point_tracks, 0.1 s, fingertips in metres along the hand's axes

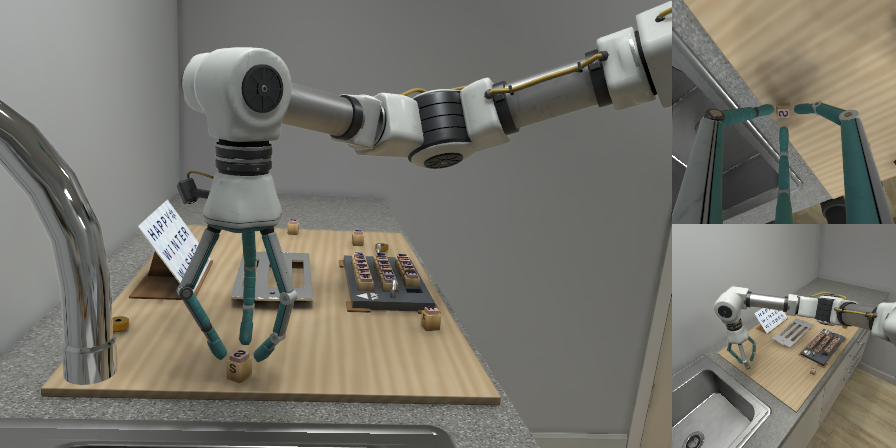R -109 140 670, -5 97 25, 86 -8 50, 36, tips 0 -24 199, 21 12 199, -21 12 200. Base. Camera 360, 5 -97 -25
0: (242.0, 244.3, 0.640)
1: (217.4, 348.7, 0.656)
2: (263.5, 339.6, 0.684)
3 thumb: (0.000, -0.024, 0.199)
4 index: (0.021, 0.012, 0.199)
5 middle: (-0.021, 0.012, 0.200)
base: (0.000, 0.000, 0.000)

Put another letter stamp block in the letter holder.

0: (242.1, 256.2, 0.643)
1: (218.5, 359.5, 0.660)
2: (262.8, 350.7, 0.686)
3 thumb: (0.000, -0.022, 0.199)
5 middle: (-0.019, 0.011, 0.199)
